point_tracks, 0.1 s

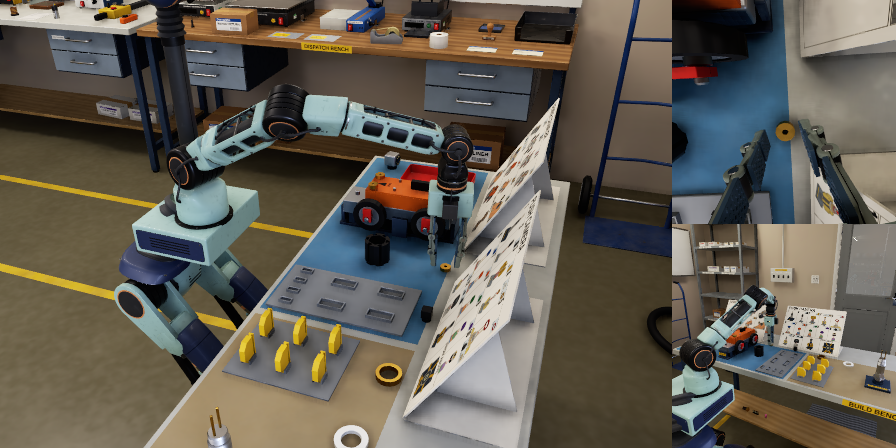R 253 75 1434, 2 86 52, 99 7 -16, 40. Base. Camera 848, -3 -86 -51
0: (448.5, 210.3, 1.372)
1: (431.5, 254.5, 1.439)
2: (458.0, 256.5, 1.429)
base: (0.000, 0.000, 0.000)

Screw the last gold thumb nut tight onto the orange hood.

0: (448.7, 216.5, 1.378)
1: (431.9, 260.3, 1.445)
2: (458.3, 262.3, 1.435)
